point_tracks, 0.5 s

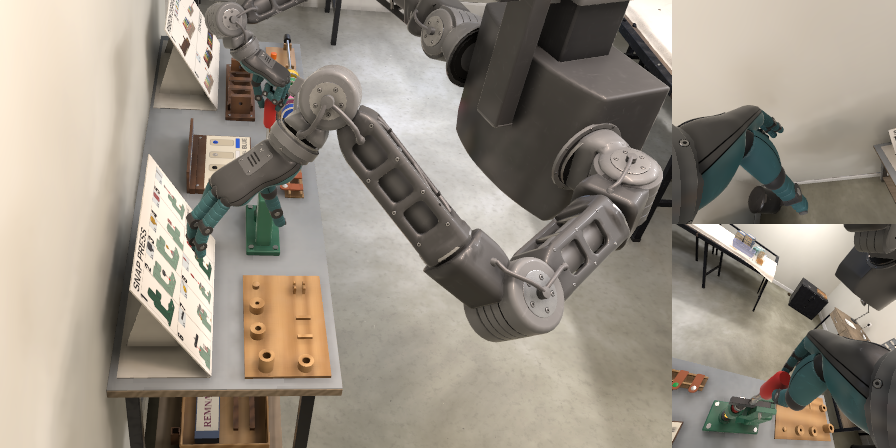R -147 -270 1726, -11 74 66, 97 21 -8, 12, tips 15 27 124, 15 63 125, 6 45 62, -10 43 56. L -129 5 1006, -12 75 65, 90 -20 39, 96, tips 15 12 123, 21 -106 124, 4 -106 125, -13 -107 122. Base. Camera 1319, 12 -75 -65
0: (273.1, 56.7, 1.647)
1: (263.2, 102.2, 1.727)
2: (277.0, 105.0, 1.725)
3: (0.015, 0.027, 0.124)
4: (0.015, 0.063, 0.125)
5: (0.006, 0.045, 0.062)
6: (-0.010, 0.043, 0.056)
10: (240.7, 153.6, 0.928)
11: (278.0, 218.3, 1.029)
12: (194.6, 236.1, 0.984)
13: (0.015, 0.012, 0.123)
14: (0.021, -0.106, 0.124)
15: (0.004, -0.106, 0.125)
16: (-0.013, -0.107, 0.122)
base: (0.000, 0.000, 0.000)

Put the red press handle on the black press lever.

0: (272.3, 57.2, 1.647)
1: (267.2, 102.2, 1.732)
2: (271.6, 106.6, 1.720)
3: (0.017, 0.044, 0.119)
4: (0.018, 0.047, 0.120)
10: (240.8, 153.7, 0.928)
11: (278.1, 218.4, 1.029)
12: (194.7, 236.2, 0.983)
